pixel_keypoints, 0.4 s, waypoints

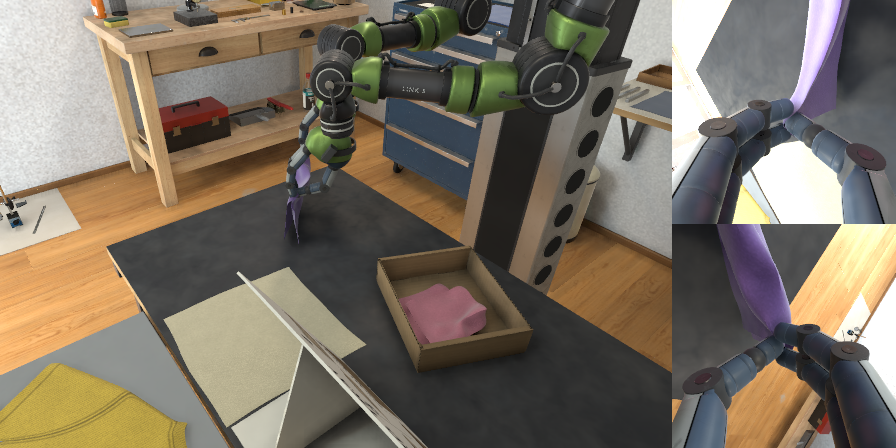R -66 -184 1104, -59 63 50, -80 -52 -29, 0, tips 0 -9 145, 12 1 146, -12 -1 146. L -79 -71 942, -59 64 49, 80 52 29, 0, tips 0 10 145, 12 -1 146, -12 0 146. Base. Camera 617, 1 -82 -58

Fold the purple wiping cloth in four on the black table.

R511332508482392507476385506t500518491i500486493m500487493 L507392509475461509464450506t500482491i500514493m500514492 B500500500
